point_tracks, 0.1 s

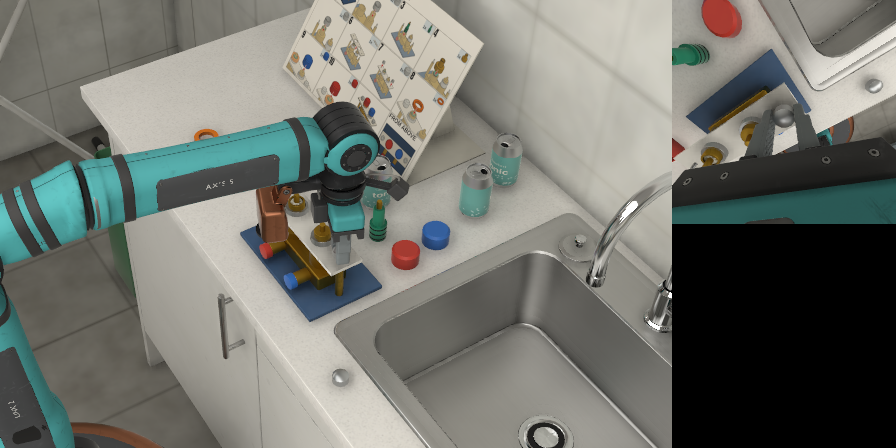R 7 39 1692, -2 71 70, 20 69 -69, 25. Camera 1335, 2 -71 -71
0: (341.1, 191.6, 1.608)
1: (336.6, 237.8, 1.708)
2: (342.4, 258.2, 1.676)

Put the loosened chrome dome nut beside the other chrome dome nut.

0: (338.8, 189.0, 1.590)
1: (336.2, 241.5, 1.681)
2: (338.2, 250.8, 1.667)
